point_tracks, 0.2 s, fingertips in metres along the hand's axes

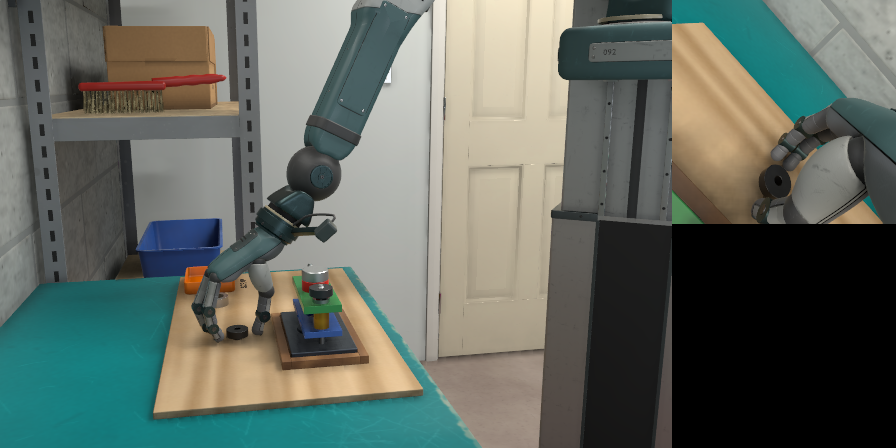R -135 142 911, -1 98 20, -95 5 -31, 39, tips 15 20 124, 24 74 125, 7 74 125. Base. Camera 350, -1 -98 -21
0: (234.4, 241.3, 0.887)
1: (257.6, 324.6, 0.920)
2: (214.7, 329.0, 0.902)
3 thumb: (0.015, 0.020, 0.124)
4 index: (0.024, 0.074, 0.125)
5 middle: (0.007, 0.074, 0.125)
base: (0.000, 0.000, 0.000)

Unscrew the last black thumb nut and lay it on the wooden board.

0: (234.3, 240.7, 0.887)
1: (257.9, 324.0, 0.920)
2: (214.2, 328.4, 0.902)
3 thumb: (0.015, 0.019, 0.124)
5 middle: (0.007, 0.075, 0.125)
